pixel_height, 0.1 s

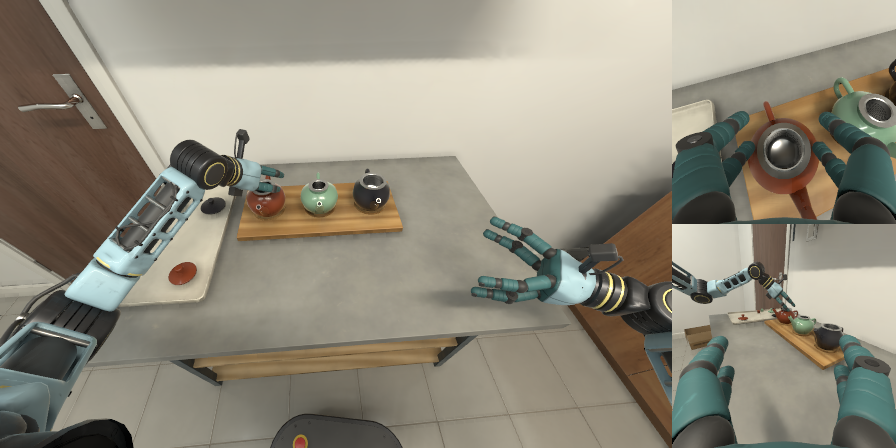R 266 364 252, -88 8 47, 47 -8 88, 112, tips 19 -66 131, 19 66 131, -19 66 131, -19 -66 131. L -188 410 525, 22 68 70, 95 0 -30, 71, tips 19 44 131, 19 -44 131, -19 -41 131, -19 41 131. Base. Camera 530, 0 74 67, 100 0 0

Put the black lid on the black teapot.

R489255165500500500500 L262178119500500500501t500501500i500499500m500497501r500504500
